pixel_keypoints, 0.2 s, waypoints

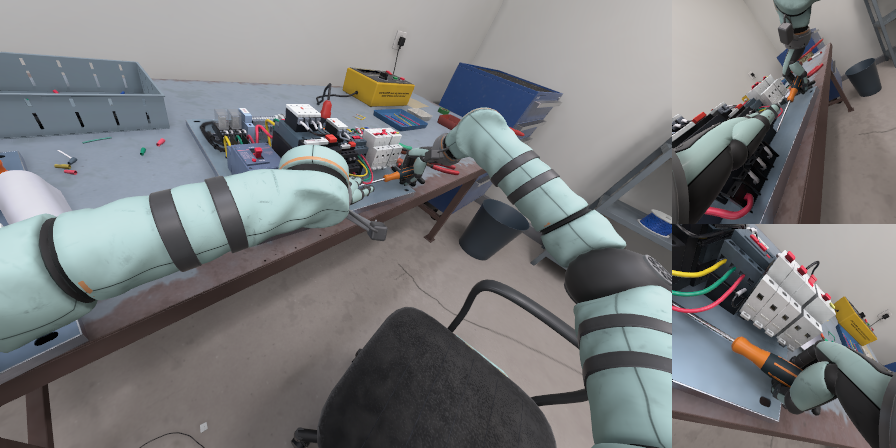R 174 -105 613, -24 72 66, -30 -70 65, 0, tips 14 37 100, 17 47 105, 4 24 84. L 17 -13 457, 2 56 83, -27 80 -53, 24, tips 47 -87 63, 22 -121 81, 4 -127 89. Base. Head -28 15. Camera 314, 24 -72 -66

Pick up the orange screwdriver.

R592368502570440501566433501t496490502i500501500m500496494 L509417502505504498511473504t501500500i500500500m500497496 B500500500 E500501
